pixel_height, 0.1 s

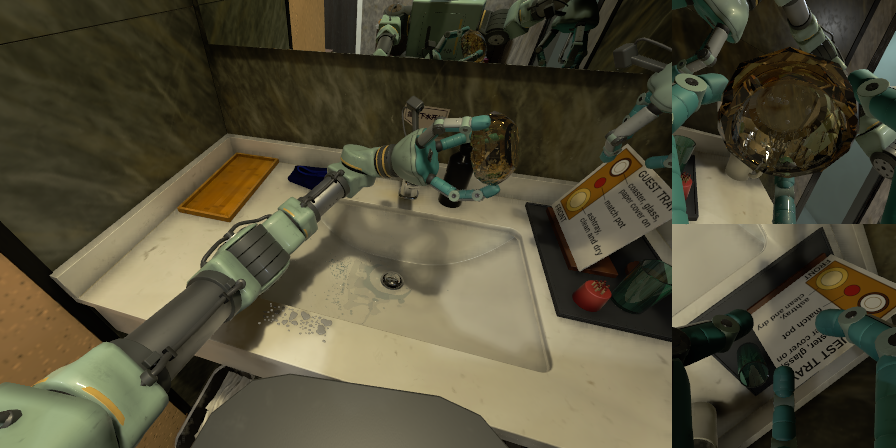R 458 224 419, 10 94 33, 97 -17 19, 52, tips 0 -34 147, 29 17 146, -29 17 146. L 224 211 395, 76 -42 -50, -59 -77 -24, 94, tips 0 56 147, 44 -26 147, -50 -29 147. Base. Head 8 42. Camera 493, 0 67 74, 100 0 0

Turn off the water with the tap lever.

R630147270500500499501t500500500i500500500m499500500 L489146285499500499486t500480498i473516494m531517495 B500500500
